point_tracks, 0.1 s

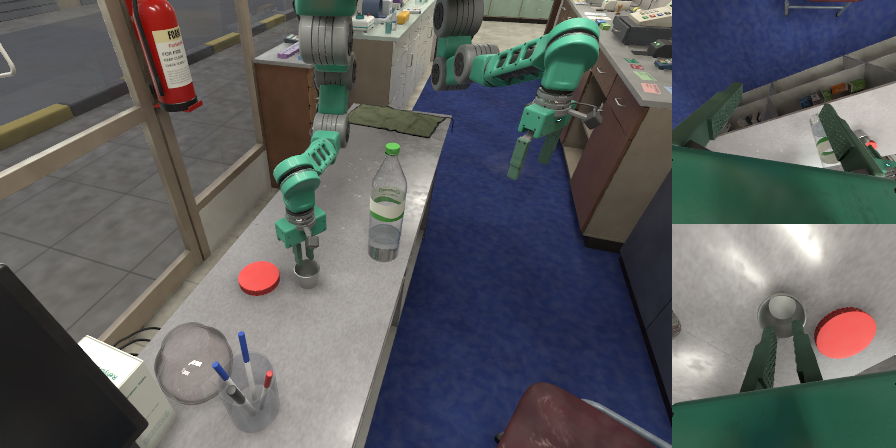R -78 93 934, 1 78 63, -80 39 -46, 21. L 431 -131 835, 1 78 63, -82 37 -44, 104. Base. Camera 729, -1 -78 -63
0: (300.2, 222.6, 0.859)
1: (310.6, 256.7, 0.944)
2: (296.7, 263.8, 0.924)
10: (547.3, 112.2, 0.759)
11: (511.6, 172.7, 0.807)
12: (544.7, 156.2, 0.862)
base: (0.000, 0.000, 0.000)

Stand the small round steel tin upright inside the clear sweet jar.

0: (301.9, 229.1, 0.867)
1: (311.9, 262.3, 0.952)
2: (298.2, 269.5, 0.933)
10: (547.3, 112.2, 0.759)
11: (511.7, 172.7, 0.807)
12: (544.7, 156.2, 0.862)
base: (0.000, 0.000, 0.001)
